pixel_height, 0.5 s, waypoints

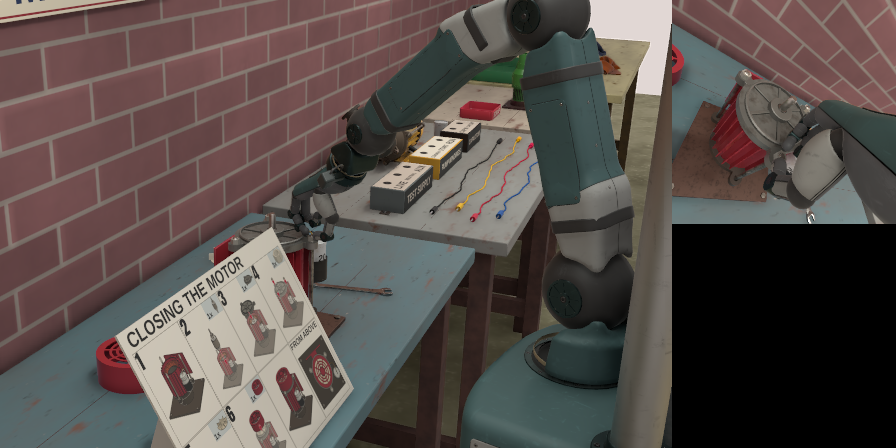R -27 532 1386, 0 100 0, -68 0 73, 7, tips 19 32 105, 18 62 108, 7 45 77. Base. Camera 720, 1 34 94, 100 -2 0

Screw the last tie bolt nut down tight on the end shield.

R312239187500500500494t489504500i510495499m500500500 B500500500
